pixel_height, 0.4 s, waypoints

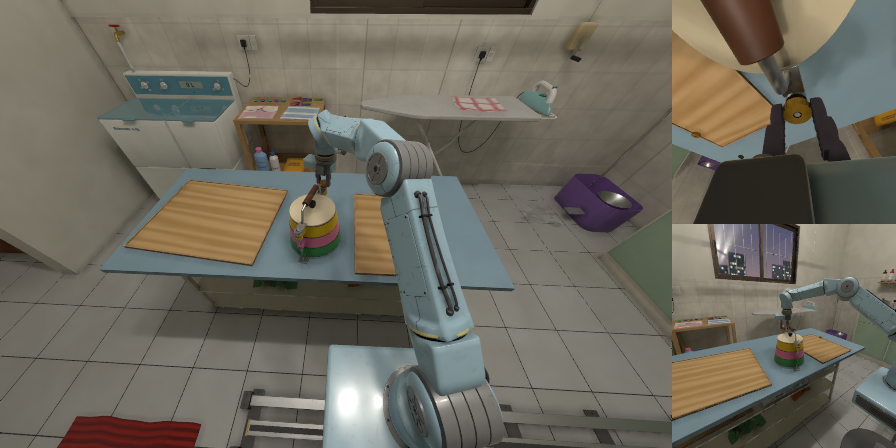R -32 488 643, 0 100 0, -90 0 43, 27. Base. Camera 675, 0 74 67, 100 0 0

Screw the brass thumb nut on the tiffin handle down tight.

R325182186499540500490 B500500500
